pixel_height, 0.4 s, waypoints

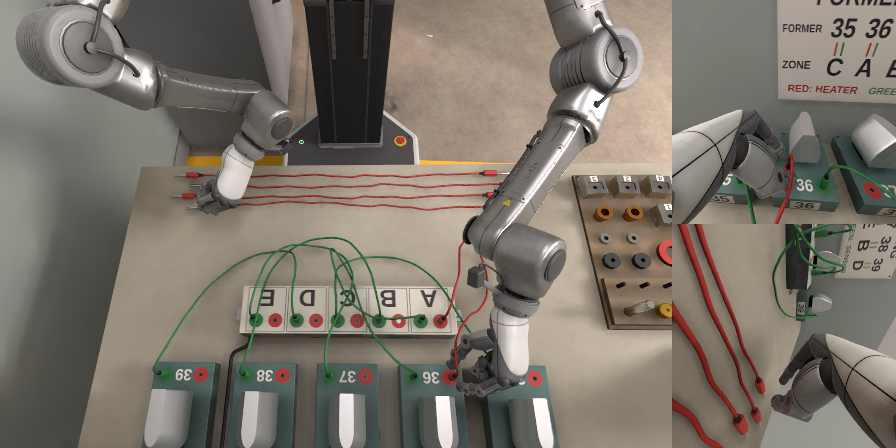R -309 797 411, -82 58 1, -2 0 -100, 8, tips 16 33 134, 17 68 135, 7 47 80, -10 44 72. L 174 745 54, -54 82 -22, -33 4 94, 8, tips 16 -33 134, 17 -68 136, 7 -47 80, -11 -44 71. Base. Camera 844, -3 92 40, 100 4 0

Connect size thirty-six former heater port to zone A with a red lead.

R204198046500500500499t500499500i500500500m500500500r500500500 L458373100500500500493t501496501i501506500m500500500r500501500 B500500500
